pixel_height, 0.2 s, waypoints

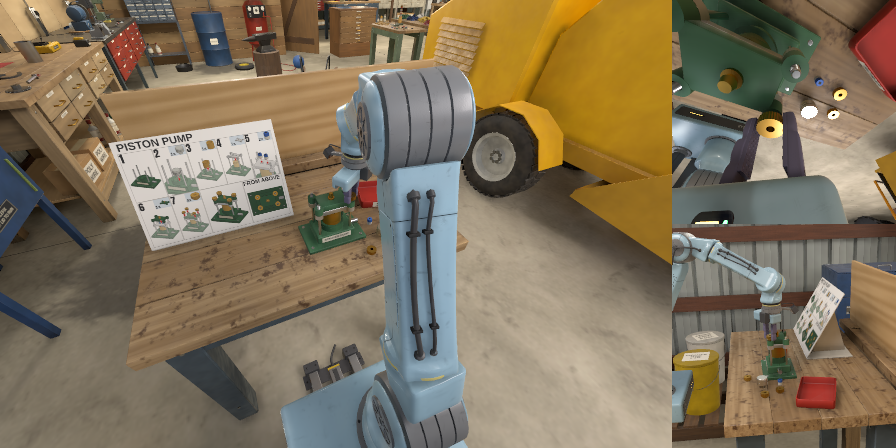R 47 420 566, 0 100 0, 52 0 86, 27. Base. Camera 573, 0 69 73, 100 0 0

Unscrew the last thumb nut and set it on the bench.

R350191155500447500492 B500500500
